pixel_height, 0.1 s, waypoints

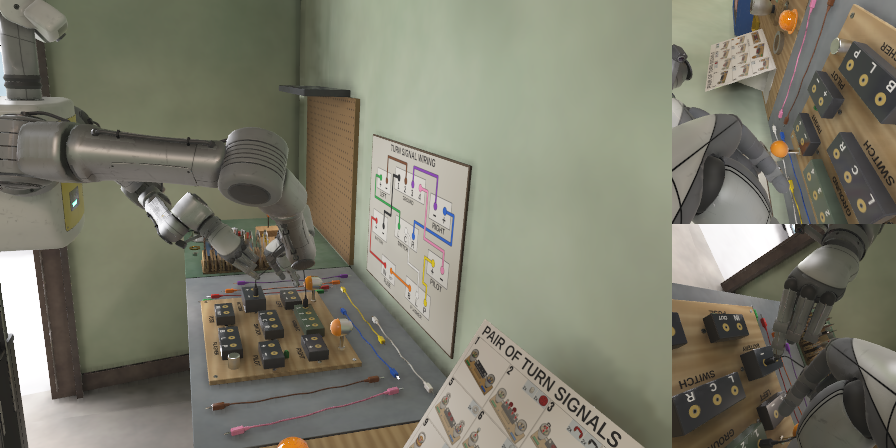R -106 503 1274, 28 90 32, -67 -5 74, 22, tips 14 24 135, 16 77 136, 7 47 80, -11 43 71. L -211 520 1353, 59 74 33, -49 1 87, 21, tips 14 -25 134, 16 -77 135, 7 -47 80, -11 -43 72. Base. Camera 680, 1 27 96, 100 -3 0

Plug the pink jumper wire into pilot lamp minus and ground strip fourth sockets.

R283291170486505515499t500499499i500500500m500500500r500500500 L259273171500528500499t500500500i500500500m500501500r500500499 B501499500
